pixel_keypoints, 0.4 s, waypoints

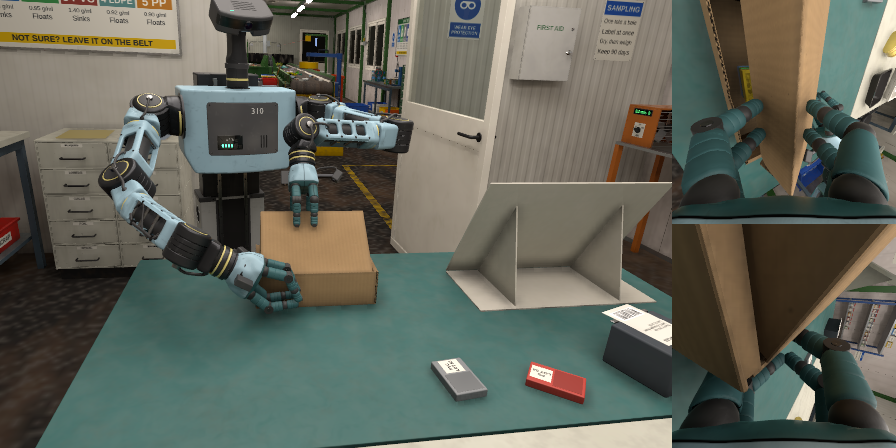R -83 138 910, 83 45 33, 53 -82 -22, 0, tips 18 -7 130, 19 6 131, -19 7 130, -19 -6 130. L -70 1 1030, 5 97 -23, 14 -24 -96, 43, tips 19 30 130, 19 -29 131, -19 -29 131, -19 30 131. Base. Camera 1347, 4 -94 -34

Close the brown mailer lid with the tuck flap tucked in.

R401566500454611500459599500t500502499i500496498m500497499r500503499 L464445549467505535466519515t500497500i500503500m500503500r500495499 B500500500
